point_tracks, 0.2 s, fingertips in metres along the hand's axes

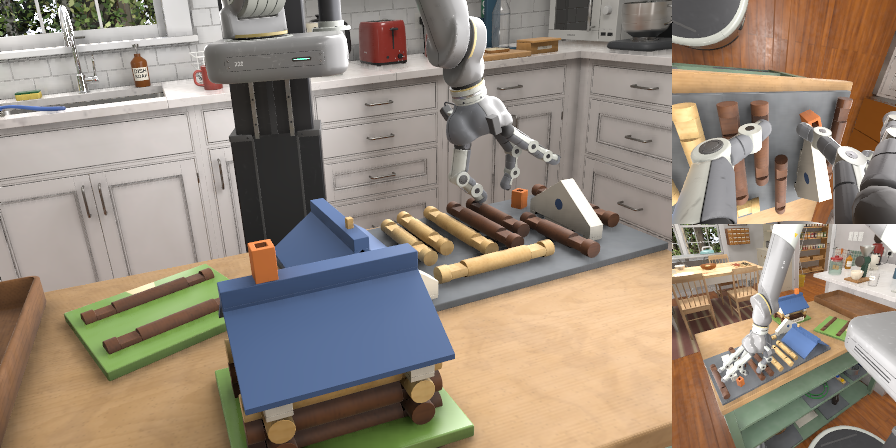R 294 -72 1073, 34 83 43, 88 -45 18, 34, tips 0 -29 176, 30 124 157, 0 27 178, -30 119 162. Base. Camera 410, -7 -93 -36
0: (476.6, 126.5, 1.021)
1: (479.6, 190.8, 1.068)
2: (503.2, 178.3, 1.078)
3 thumb: (0.000, -0.029, 0.176)
4 index: (0.030, 0.124, 0.157)
5 middle: (0.000, 0.027, 0.178)
6 ring: (-0.030, 0.119, 0.162)
base: (0.000, 0.000, 0.000)

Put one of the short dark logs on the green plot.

0: (474.7, 127.3, 1.027)
1: (477.8, 191.2, 1.074)
2: (501.6, 178.6, 1.083)
5 middle: (0.000, 0.028, 0.178)
6 ring: (-0.030, 0.124, 0.156)
